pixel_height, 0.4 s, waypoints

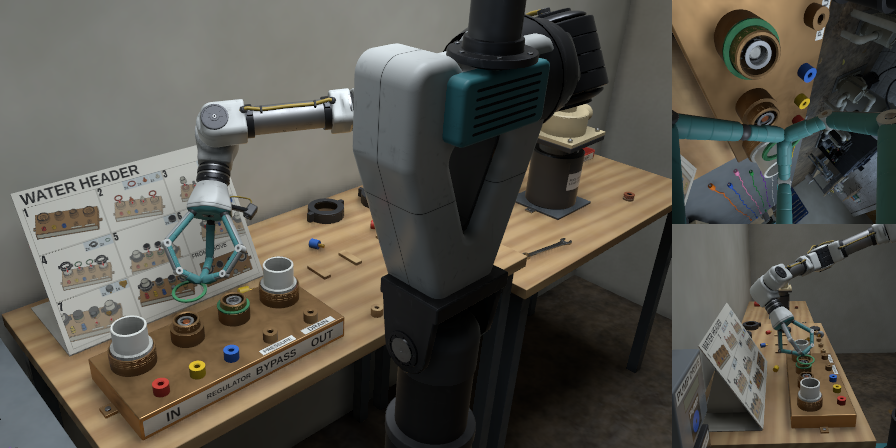R -222 665 985, -4 72 -69, 8 -69 -72, 0, tips 0 -5 166, 5 3 166, -7 4 167. Base. Camera 787, 1 47 88, 100 -1 0

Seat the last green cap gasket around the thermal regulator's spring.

R196312098497501499499t500502499i498499499m504497497 B500500500
